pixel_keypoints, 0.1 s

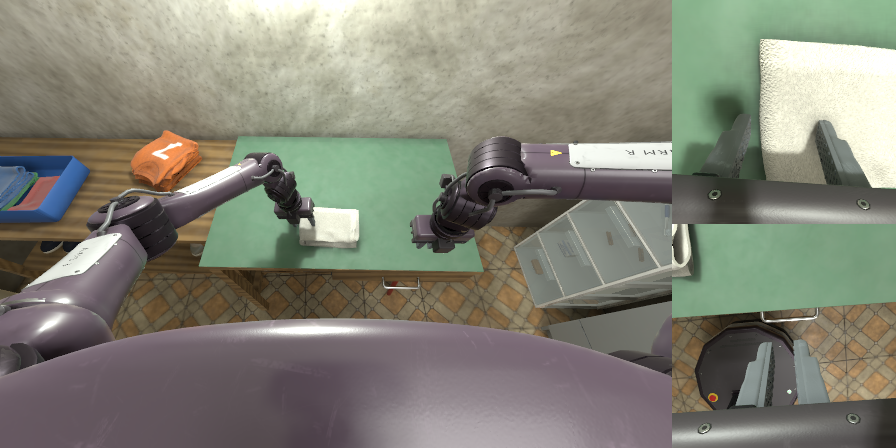R 214 47 602, 0 37 93, 100 1 0, 16. L -108 -4 841, 18 45 88, 98 -4 -18, 52. Base. Head 0 60. Camera 759, 0 -50 -87

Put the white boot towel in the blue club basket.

L455470502477496502457497502 B500500500 E500500
